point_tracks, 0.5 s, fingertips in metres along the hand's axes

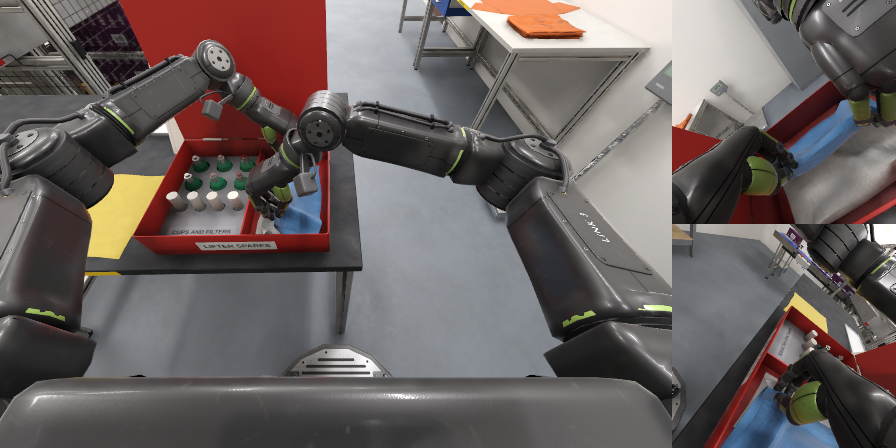R -123 -24 498, 0 58 81, -100 -2 1, 0, tips 16 43 122, 23 55 125, 4 55 125, -12 50 121, -28 52 109. L -121 -164 595, 1 57 82, -100 -1 1, 0, tips 16 -47 123, 28 -52 126, 4 -54 125, -13 -48 122, -27 -50 109. Base. Head 0 55. Camera 472, 0 -57 -82
0: (260.7, 166.6, 0.401)
1: (280.0, 211.6, 0.498)
2: (270.3, 211.4, 0.498)
3 thumb: (0.016, 0.043, 0.122)
4 index: (0.023, 0.055, 0.125)
5 middle: (0.004, 0.055, 0.125)
6 ring: (-0.012, 0.050, 0.121)
7 little: (-0.028, 0.052, 0.109)
10: (275.4, 109.4, 0.497)
11: (281.5, 156.2, 0.595)
12: (289.6, 156.2, 0.595)
13 thumb: (0.016, -0.047, 0.123)
14 index: (0.028, -0.052, 0.126)
15 middle: (0.004, -0.054, 0.125)
16 ring: (-0.013, -0.048, 0.122)
17 little: (-0.027, -0.050, 0.109)
base: (0.000, 0.000, 0.000)
head: (0.000, 0.962)

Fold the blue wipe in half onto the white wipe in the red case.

0: (251.9, 176.4, 0.419)
1: (272.0, 217.9, 0.517)
2: (262.6, 217.7, 0.517)
3 thumb: (0.018, 0.066, 0.111)
4 index: (0.020, 0.040, 0.118)
5 middle: (0.004, 0.048, 0.121)
10: (267.5, 118.9, 0.515)
11: (274.5, 162.7, 0.613)
12: (282.5, 162.8, 0.613)
13 thumb: (0.019, -0.072, 0.109)
14 index: (0.020, -0.036, 0.118)
15 middle: (0.004, -0.047, 0.121)
16 ring: (-0.013, -0.048, 0.121)
17 little: (-0.028, -0.051, 0.109)
head: (0.002, 0.960)
